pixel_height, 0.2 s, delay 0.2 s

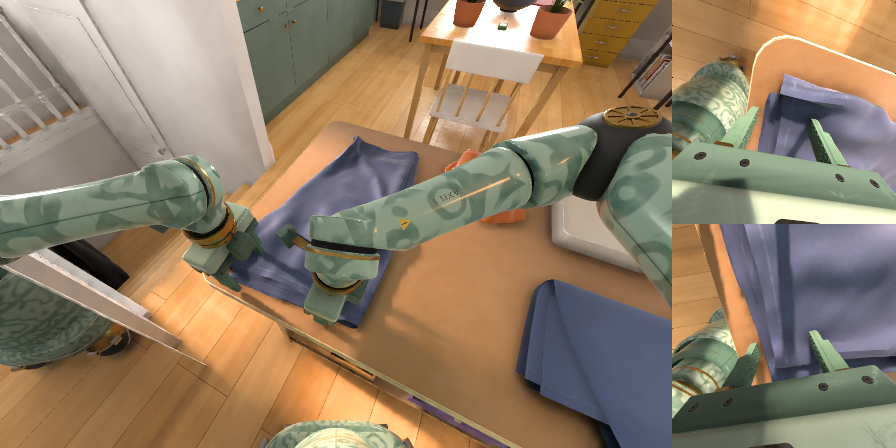R -10 445 179, -9 99 12, 38 -8 92, 69. L -167 440 236, 9 99 4, 38 -7 92, 69. Base. Head 0 53. Camera 462, 0 80 61, 100 0 0

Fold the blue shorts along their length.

R329297015 L245266020 B500500500 E500500
